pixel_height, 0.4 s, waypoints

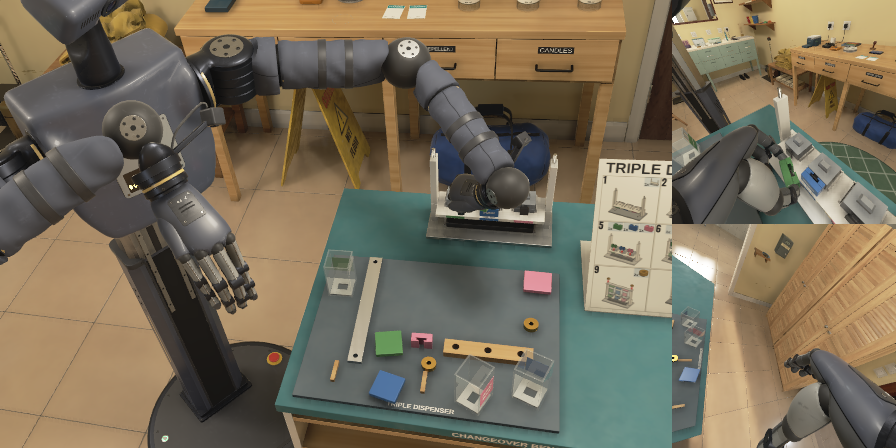R -235 679 624, 0 100 0, 64 0 -77, 96, tips 15 -12 123, 21 106 124, 4 106 125, -13 107 122, -28 104 102. L 178 987 1048, 29 87 41, 83 -1 -55, 21, tips 15 -22 124, 15 -72 125, 7 -45 63, -10 -43 56, -22 -42 51. Base. Camera 1123, -8 70 71, 99 12 0

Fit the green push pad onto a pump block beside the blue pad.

R223270445 L459194124500461501485t501481495i503519495m500500500r499500499l500500500 B500500500
